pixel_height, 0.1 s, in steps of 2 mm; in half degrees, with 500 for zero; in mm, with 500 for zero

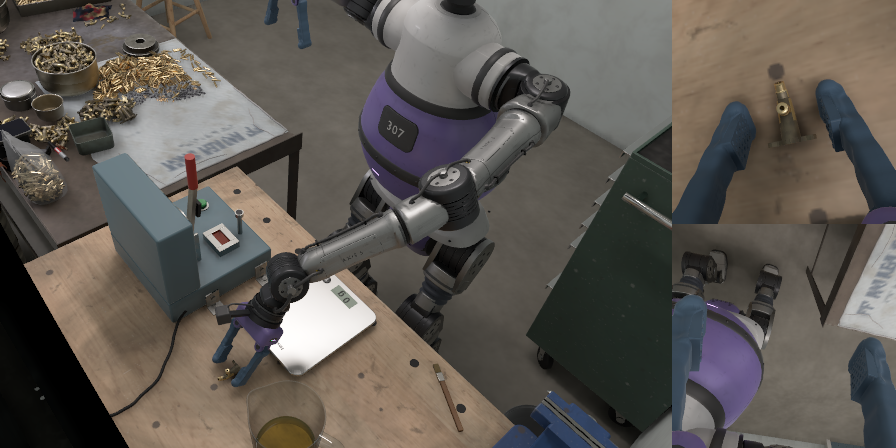R -48 615 1135, 0 100 0, -66 0 75, 100. L -109 974 551, -45 80 -40, -66 0 75, 45. Camera 1851, 6 72 69, 100 -9 0

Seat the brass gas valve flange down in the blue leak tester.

R287029618 L229368436499500500500
